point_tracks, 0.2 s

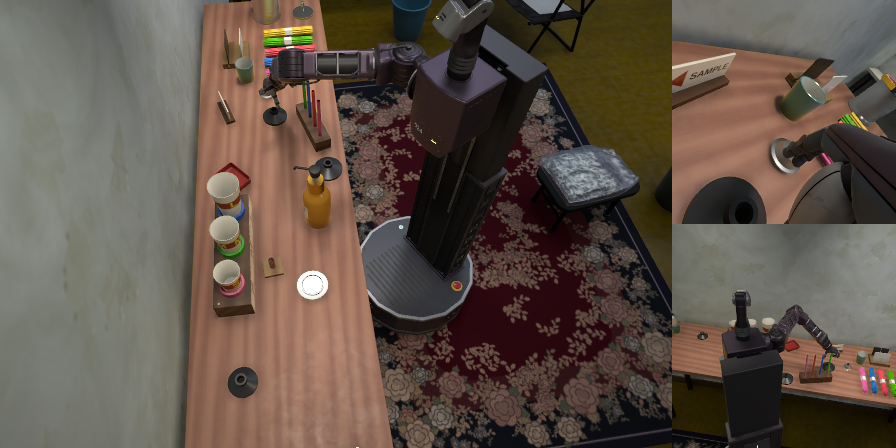R -236 -466 1771, 1 53 85, -49 -74 46, 81, tips 12 -11 103, 20 89 104, 5 90 105, -8 34 56, -18 33 51. Base. Camera 2160, -1 -52 -85
0: (267.0, 71.3, 1.669)
1: (277.2, 105.6, 1.748)
2: (265.5, 88.9, 1.794)
3: (0.012, -0.011, 0.103)
4: (0.020, 0.089, 0.104)
5: (0.005, 0.090, 0.105)
6: (-0.008, 0.034, 0.056)
7: (-0.018, 0.033, 0.051)
base: (0.000, 0.000, 0.000)

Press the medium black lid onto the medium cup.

0: (268.2, 76.8, 1.690)
1: (277.4, 109.6, 1.771)
2: (266.8, 94.3, 1.813)
3: (0.012, -0.001, 0.105)
4: (0.020, 0.081, 0.105)
5: (0.005, 0.085, 0.105)
